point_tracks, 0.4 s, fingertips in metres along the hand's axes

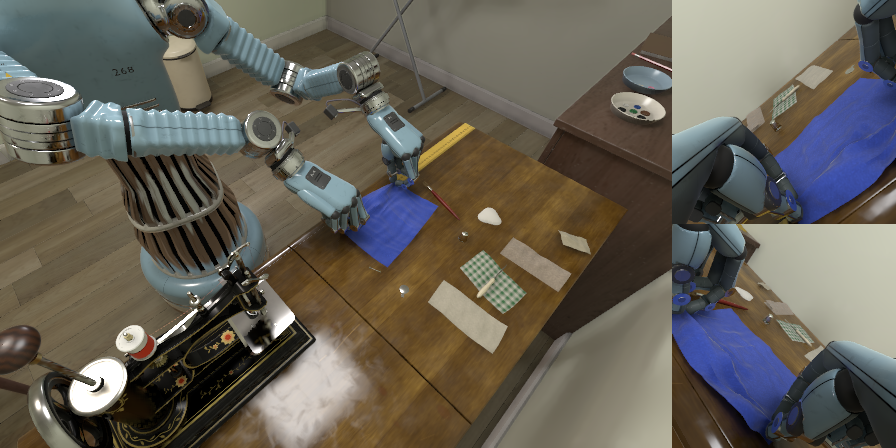R 18 -1 709, 1 61 79, 91 33 -26, 0, tips 19 79 125, 18 95 126, 7 67 80, -9 64 58, -22 62 51. L 143 -100 785, 1 61 80, -67 -59 45, 0, tips 18 -76 127, 19 -92 127, 7 -70 78, -9 -64 58, -22 -62 51. Camera 592, 0 -60 -80
0: (345.0, 181.6, 0.614)
1: (339.5, 221.1, 0.712)
2: (348.5, 224.3, 0.707)
3 thumb: (0.019, 0.079, 0.125)
4 index: (0.018, 0.095, 0.126)
5 middle: (0.007, 0.067, 0.080)
6 ring: (-0.009, 0.064, 0.058)
7 little: (-0.022, 0.062, 0.051)
10: (405.9, 136.7, 0.689)
11: (394.3, 176.8, 0.789)
12: (400.9, 181.5, 0.780)
13 thumb: (0.018, -0.076, 0.127)
14 index: (0.019, -0.092, 0.127)
15 middle: (0.007, -0.070, 0.078)
16 ring: (-0.009, -0.064, 0.058)
17 little: (-0.022, -0.062, 0.051)

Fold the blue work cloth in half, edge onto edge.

0: (343.4, 179.7, 0.614)
1: (338.0, 219.4, 0.712)
2: (346.9, 222.5, 0.707)
3 thumb: (0.017, 0.082, 0.124)
4 index: (0.018, 0.094, 0.125)
5 middle: (0.008, 0.066, 0.077)
6 ring: (-0.010, 0.065, 0.058)
7 little: (-0.021, 0.062, 0.051)
10: (404.8, 134.6, 0.689)
11: (393.3, 175.0, 0.789)
12: (399.9, 179.7, 0.780)
13 thumb: (0.016, -0.082, 0.125)
14 index: (0.019, -0.088, 0.126)
15 middle: (0.007, -0.069, 0.074)
16 ring: (-0.010, -0.064, 0.058)
17 little: (-0.021, -0.062, 0.051)
